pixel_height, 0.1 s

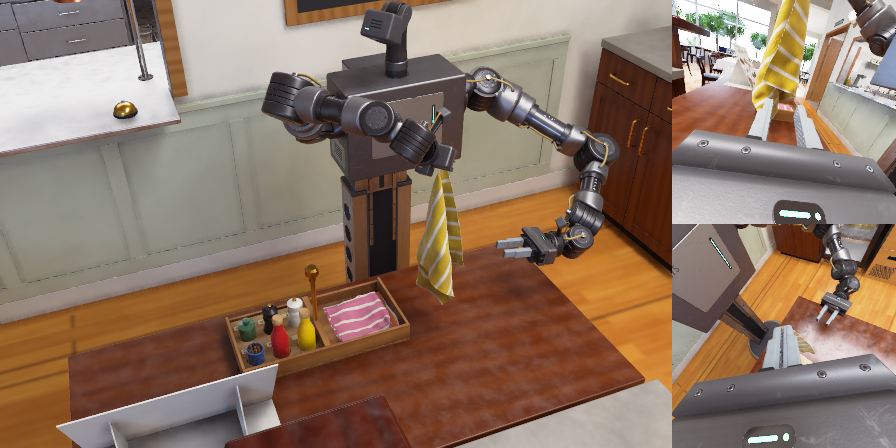R 205 806 1378, 39 64 66, 86 0 -51, 2. L 386 1100 1433, -96 -12 -24, -25 0 97, 31. Base. Camera 1272, -3 57 82, 100 4 0

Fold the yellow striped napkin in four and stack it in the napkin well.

R440161466500481500502 L503248172500502500500 B500500500
